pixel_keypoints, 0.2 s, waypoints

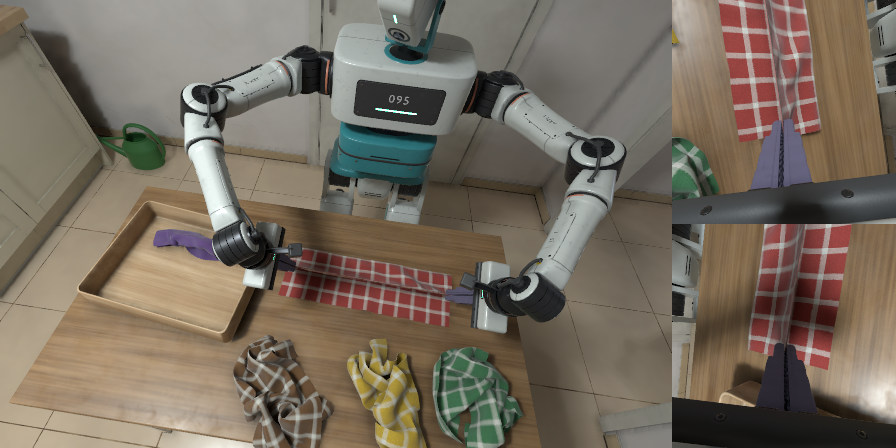R -112 100 819, 22 26 94, -17 96 -22, 2. L 273 168 797, -20 19 96, 18 -96 23, 2. Base. Camera 800, 6 -59 -80

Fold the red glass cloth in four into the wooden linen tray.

R432564509453568507451577510 L644622508613612506613622509 B500500500
